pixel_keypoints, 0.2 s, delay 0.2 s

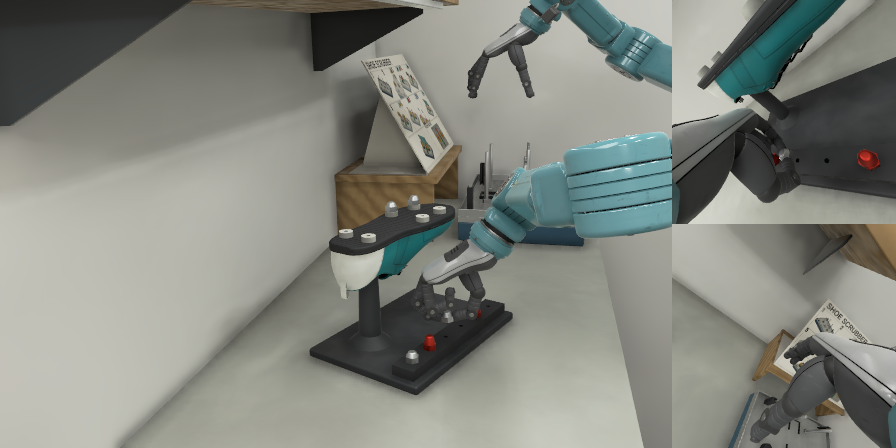R 340 -272 1297, 5 96 28, -88 -9 47, 96, tips 15 -12 123, 21 106 124, 4 106 125. L 167 151 948, 5 96 28, 100 -3 -8, 5, tips 18 -32 106, 18 -61 108, 7 -44 63. Base. Camera 470, -5 -96 -28

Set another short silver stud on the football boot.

L625446474631563477618565471t500496498i501507497m500499499 B500500500
